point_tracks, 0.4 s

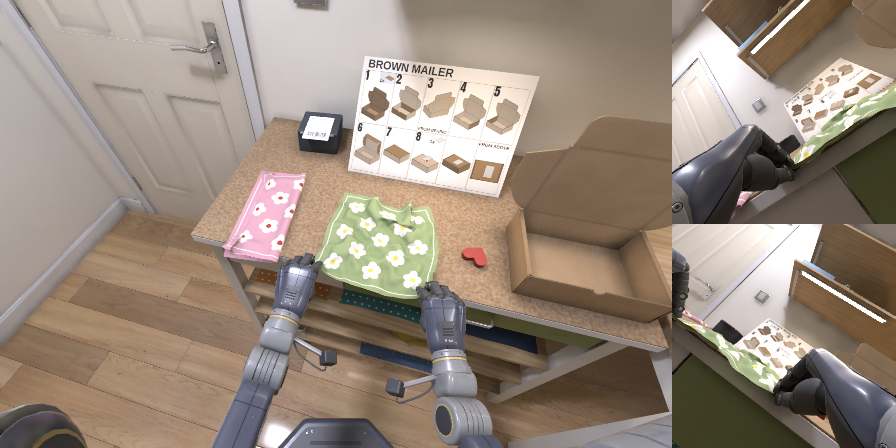R 185 147 661, 0 -28 96, 0 -96 -28, 0, tips 14 41 126, 22 51 126, 4 53 128, -12 48 122, -28 49 109. L -47 98 702, 22 -26 94, -15 94 30, 0, tips 16 -41 126, 23 -53 127, 4 -53 128, -13 -47 122, -28 -49 109. Base. Head 0 51. Camera 1414, 0 -63 -78
0: (440.1, 325.7, 0.546)
1: (421.5, 296.1, 0.664)
2: (422.2, 287.7, 0.658)
3: (0.014, 0.041, 0.126)
4: (0.022, 0.051, 0.126)
5: (0.004, 0.053, 0.128)
6: (-0.012, 0.048, 0.122)
7: (-0.028, 0.049, 0.109)
10: (296.8, 291.3, 0.589)
11: (313.8, 270.3, 0.705)
12: (315.0, 262.3, 0.699)
13: (0.016, -0.041, 0.126)
14: (0.023, -0.053, 0.127)
15: (0.004, -0.053, 0.128)
16: (-0.013, -0.047, 0.122)
17: (-0.028, -0.049, 0.109)
base: (0.000, 0.000, 0.000)
head: (-0.001, 0.891)

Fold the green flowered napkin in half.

0: (445.2, 314.6, 0.525)
1: (424.8, 288.9, 0.644)
2: (425.4, 280.0, 0.640)
3: (0.015, 0.054, 0.122)
4: (0.021, 0.043, 0.123)
5: (0.004, 0.045, 0.124)
6: (-0.012, 0.047, 0.122)
10: (296.7, 279.8, 0.567)
11: (313.8, 263.0, 0.684)
12: (315.1, 254.6, 0.679)
13: (0.016, -0.054, 0.122)
14: (0.021, -0.043, 0.124)
15: (0.004, -0.046, 0.125)
17: (-0.027, -0.049, 0.109)
head: (-0.001, 0.888)
